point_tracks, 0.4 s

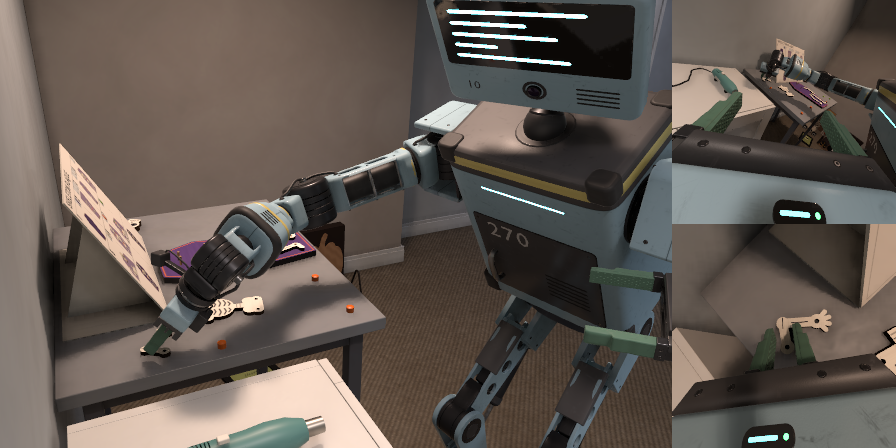R -315 206 976, -62 69 37, 13 -38 92, 24. L 329 100 701, -91 -11 41, 41 -51 76, 110. Base. Camera 598, 2 -92 -39
0: (190.9, 296.4, 0.931)
1: (149.8, 347.7, 0.956)
2: (160.6, 333.2, 0.996)
10: (709.0, 320.3, 0.652)
11: (598.9, 272.7, 0.750)
12: (593.8, 337.2, 0.652)
base: (0.000, 0.000, 0.000)

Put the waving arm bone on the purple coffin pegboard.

0: (191.4, 300.9, 0.936)
1: (150.4, 351.9, 0.960)
2: (161.1, 337.3, 1.001)
10: (709.0, 320.4, 0.652)
11: (599.0, 272.7, 0.750)
12: (593.8, 337.2, 0.652)
